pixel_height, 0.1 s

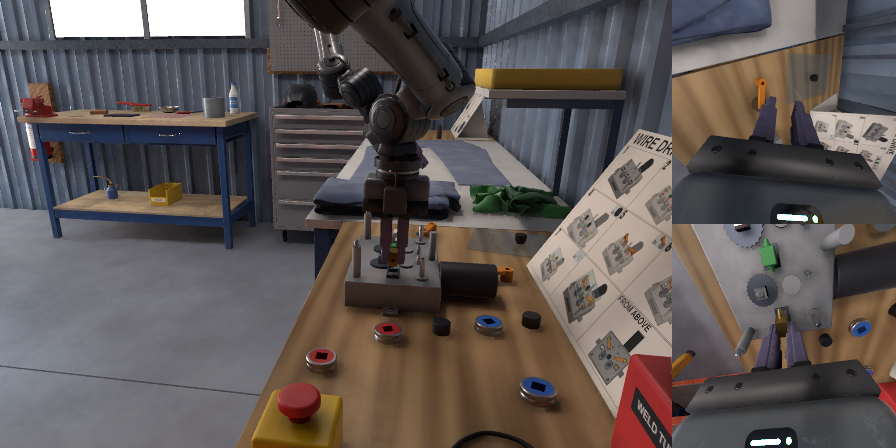R 90 273 684, -1 100 -1, 99 1 -17, 13. L 179 202 1033, 61 79 -10, 67 -58 -46, 24. Base. Camera 359, 0 31 95, 100 0 0

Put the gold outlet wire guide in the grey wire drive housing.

R393257079501499499487 L415165157 B500500500
